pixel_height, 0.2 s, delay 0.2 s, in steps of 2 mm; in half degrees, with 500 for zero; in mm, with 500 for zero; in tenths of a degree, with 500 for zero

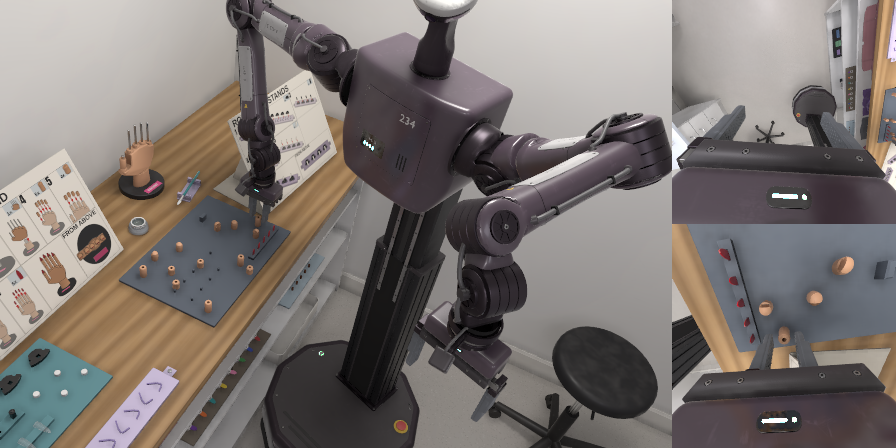R -36 1175 1314, 0 100 0, -88 0 47, 30. L 276 739 511, 0 100 0, -72 0 70, 110. Base. Camera 2064, 10 66 74, 99 -15 0

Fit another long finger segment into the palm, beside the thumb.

R258217439 L445382662500500500500
